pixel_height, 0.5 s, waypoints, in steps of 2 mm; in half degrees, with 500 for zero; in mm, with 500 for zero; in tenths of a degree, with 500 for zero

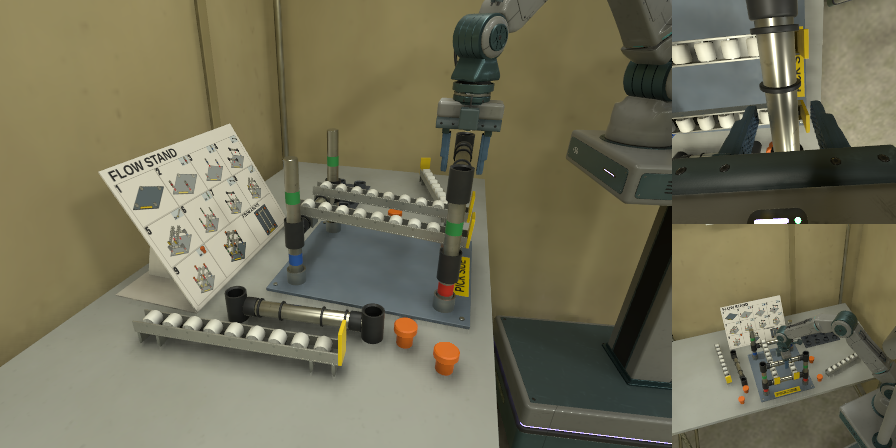R 241 230 739, 0 100 1, 95 0 -30, 54. Base. Camera 1227, 0 43 90, 100 0 0

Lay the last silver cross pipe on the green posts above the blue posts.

R467125537 B500500500
